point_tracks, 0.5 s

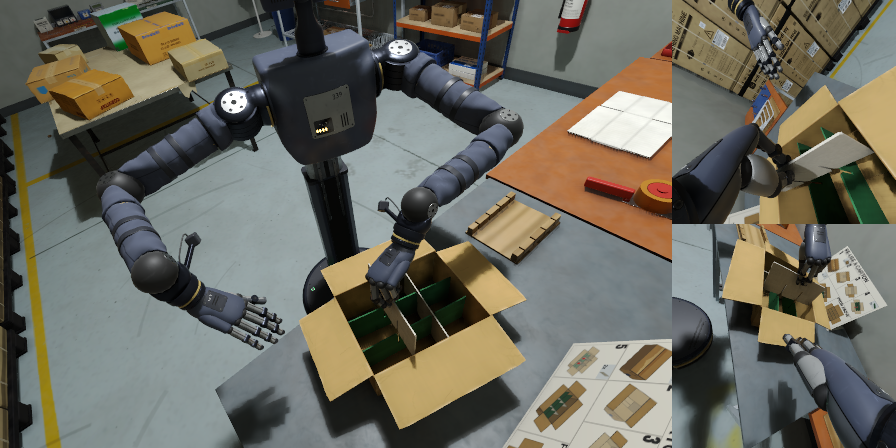R -221 219 737, -6 68 73, 99 13 -4, 30, tips 56 104 75, 26 143 97, 5 153 102, -17 145 98, -40 123 85. L 116 166 747, 22 85 48, 83 -42 36, 0, tips 14 -37 124, 23 -48 125, 7 -52 124, -10 -43 56, -22 -42 51. Base. Camera 862, -15 -69 -71
0: (223.7, 294.5, 0.649)
1: (222.6, 321.5, 0.738)
2: (244.8, 324.7, 0.736)
3: (0.056, 0.104, 0.075)
4: (0.026, 0.143, 0.097)
5: (0.005, 0.153, 0.102)
6: (-0.017, 0.145, 0.098)
7: (-0.040, 0.123, 0.085)
10: (378.7, 254.7, 0.689)
11: (390.8, 295.9, 0.750)
12: (383.7, 300.5, 0.743)
13: (0.014, -0.037, 0.124)
14: (0.023, -0.048, 0.125)
15: (0.007, -0.052, 0.124)
16: (-0.010, -0.043, 0.056)
17: (-0.022, -0.042, 0.051)
base: (0.000, 0.000, 0.000)

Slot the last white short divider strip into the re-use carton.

0: (223.8, 294.5, 0.649)
1: (222.6, 321.5, 0.738)
2: (244.8, 324.7, 0.736)
3: (0.055, 0.104, 0.075)
5: (0.005, 0.153, 0.101)
10: (379.5, 267.5, 0.720)
11: (390.9, 306.2, 0.782)
12: (384.0, 310.5, 0.775)
13: (0.018, -0.055, 0.118)
14: (0.022, -0.042, 0.123)
15: (0.005, -0.044, 0.119)
16: (-0.010, -0.042, 0.056)
17: (-0.021, -0.042, 0.051)
